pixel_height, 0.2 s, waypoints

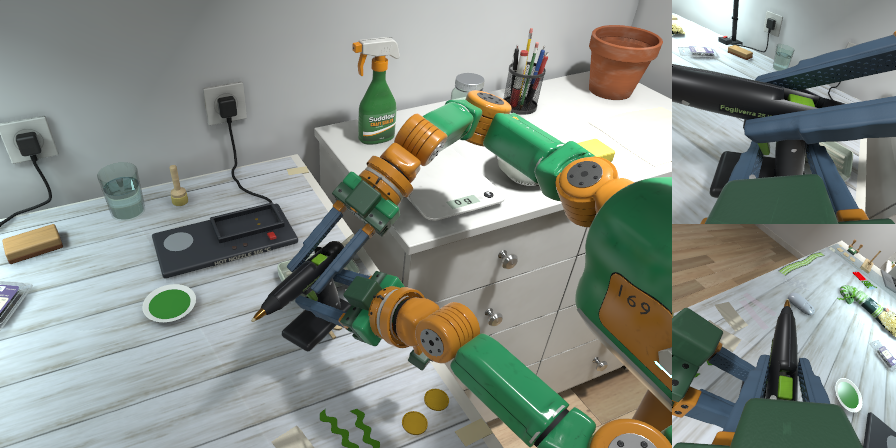R -37 512 541, -64 56 -52, -75 -33 57, 30. L -29 564 568, -65 36 67, 57 -35 75, 42. Camera 682, 0 62 78, 100 0 0

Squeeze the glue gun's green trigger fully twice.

R307273170501500500470 L315286119499500500490
